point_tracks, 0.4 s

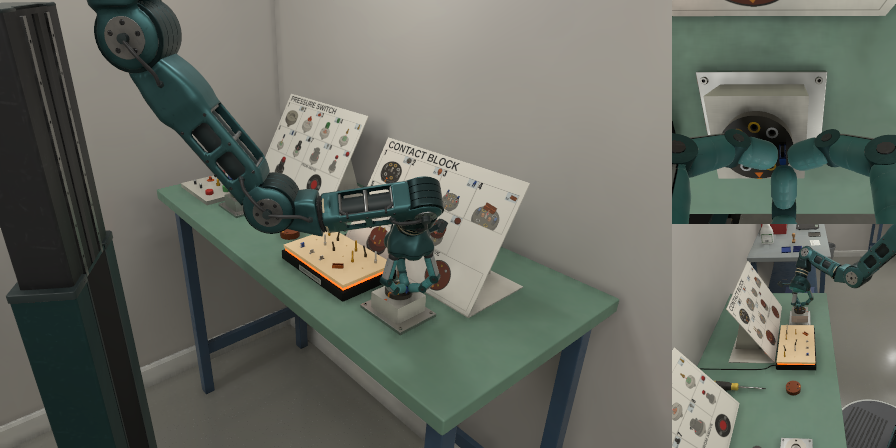R 143 135 1068, 1 90 43, 13 43 -89, 9, tips 0 -14 136, 11 6 136, -10 6 136. Base. Camera 650, -1 -90 -43
0: (408.2, 236.9, 1.016)
1: (403.3, 285.4, 1.081)
2: (406.9, 293.2, 1.055)
3: (0.000, -0.014, 0.136)
4: (0.011, 0.006, 0.136)
5: (-0.010, 0.006, 0.136)
base: (0.000, 0.000, 0.000)

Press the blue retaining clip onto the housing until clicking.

0: (408.2, 236.7, 1.016)
1: (402.9, 284.3, 1.084)
2: (407.3, 293.9, 1.051)
3: (0.000, -0.016, 0.136)
4: (0.014, 0.008, 0.136)
5: (-0.015, 0.008, 0.137)
